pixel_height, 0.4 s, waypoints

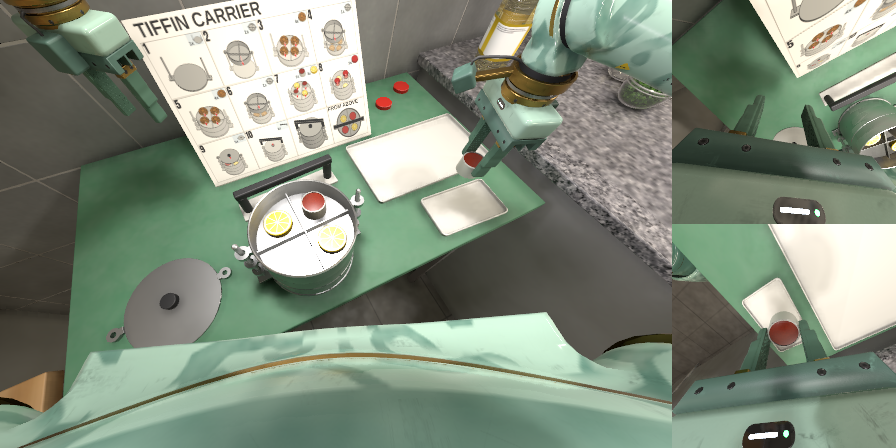R 248 300 285, 1 100 0, -7 0 100, 41. L -320 239 336, 0 100 0, 96 0 -29, 52. Base. Camera 435, 0 89 46, 100 0 0

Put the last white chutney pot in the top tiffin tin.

R414159181500467501494 L140108196 B500500500
